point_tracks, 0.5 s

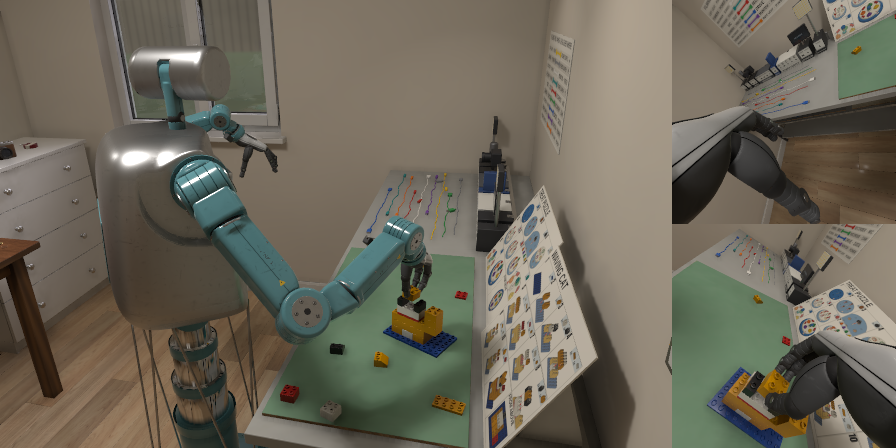R 186 158 1243, -6 88 46, 66 -31 68, 26, tips 16 26 124, 23 67 125, 6 66 125. L -265 -180 1758, 3 92 39, -90 19 -38, 96, tips 15 12 123, 21 -106 124, 4 -106 125. Base. Camera 781, -3 -92 -39
0: (418.4, 245.3, 1.188)
1: (406.3, 291.9, 1.228)
2: (416.8, 284.3, 1.259)
3: (0.016, 0.026, 0.124)
4: (0.023, 0.067, 0.125)
5: (0.006, 0.066, 0.125)
10: (254.3, 136.0, 1.712)
11: (241.2, 173.2, 1.736)
12: (273.7, 168.0, 1.780)
13: (0.015, 0.012, 0.123)
14: (0.021, -0.106, 0.124)
15: (0.004, -0.106, 0.125)
base: (0.000, 0.000, 0.000)

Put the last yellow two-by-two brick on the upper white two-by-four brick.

0: (419.2, 247.4, 1.189)
1: (408.7, 292.5, 1.235)
2: (415.3, 287.2, 1.256)
3: (0.017, 0.052, 0.116)
4: (0.022, 0.053, 0.121)
5: (0.006, 0.051, 0.119)
